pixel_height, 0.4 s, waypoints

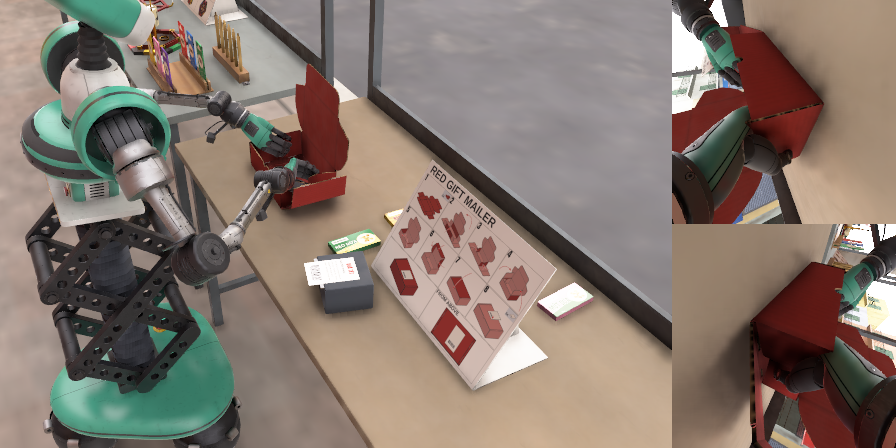R -63 1076 1572, 79 50 34, -45 10 89, 0, tips 18 40 124, 22 53 126, 3 50 125, -12 47 121, -27 48 108. L -164 1075 1768, 68 61 40, -46 -8 89, 13, tips 13 -35 123, 20 -64 124, 4 -62 124, -12 -63 122, -28 -65 109. Base. Camera 1111, 0 61 79, 100 0 0

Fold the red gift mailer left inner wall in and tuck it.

R313188025503499494500t502534482i498480490m501491495r501496498l500500500 L281153013501500502487t504491497i501502500m501500500r500500500l500500500 B500500500
